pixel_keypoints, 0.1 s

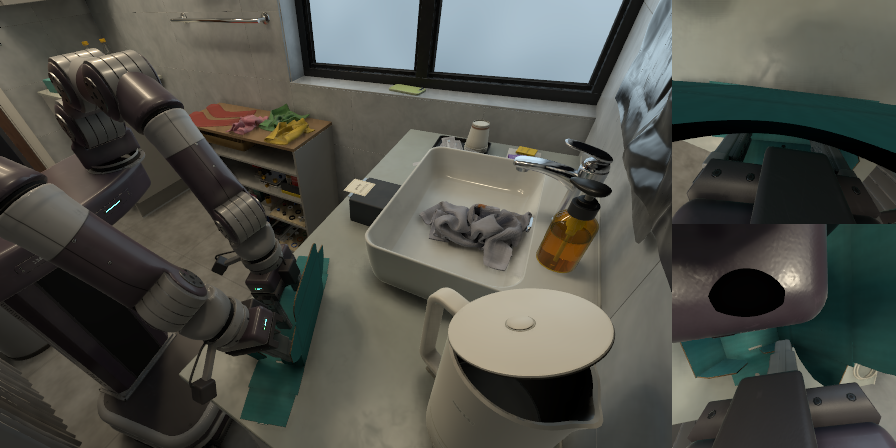R -79 216 536, 57 54 62, 82 -32 -47, 0. L -89 159 627, 27 76 59, -24 65 -72, 78. Base. Camera 559, -7 -76 -64

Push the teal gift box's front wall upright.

R401656514448693515459690511 L425533478435629487463572471 B500500500
